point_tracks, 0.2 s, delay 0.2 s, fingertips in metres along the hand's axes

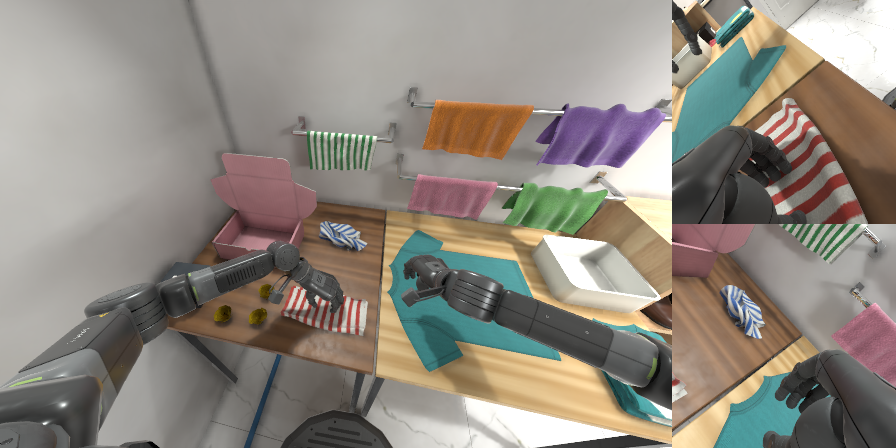R 201 157 614, -2 60 80, -14 -79 60, 32, tips 15 23 125, 21 70 125, 4 70 125, -13 71 121, -27 72 109. L -37 246 701, 0 73 68, -98 -14 15, 40, tips 15 -20 124, 21 -74 125, 4 -74 125, -12 -74 122, -27 -77 110. Base. Head 8 42. Camera 1435, 0 -73 -68
0: (427.1, 261.2, 0.518)
1: (415.0, 292.4, 0.598)
2: (408.4, 273.7, 0.629)
3 thumb: (0.015, 0.023, 0.125)
4 index: (0.021, 0.070, 0.125)
5 middle: (0.004, 0.070, 0.125)
6 ring: (-0.013, 0.071, 0.121)
7 little: (-0.027, 0.072, 0.109)
10: (321.0, 282.9, 0.619)
11: (313.1, 303.1, 0.706)
12: (332.3, 307.0, 0.697)
13 thumb: (0.015, -0.020, 0.124)
14 index: (0.021, -0.074, 0.125)
15 middle: (0.004, -0.074, 0.125)
16 ring: (-0.012, -0.074, 0.122)
17 little: (-0.027, -0.077, 0.110)
base: (0.000, 0.000, 0.000)
head: (0.140, 0.735)

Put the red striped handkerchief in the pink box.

0: (427.2, 261.3, 0.517)
1: (415.1, 292.5, 0.598)
2: (408.4, 273.8, 0.628)
3 thumb: (0.015, 0.023, 0.124)
5 middle: (0.004, 0.069, 0.126)
10: (321.1, 284.8, 0.624)
11: (313.2, 304.6, 0.711)
12: (332.3, 308.5, 0.702)
13 thumb: (0.015, -0.019, 0.124)
15 middle: (0.004, -0.075, 0.125)
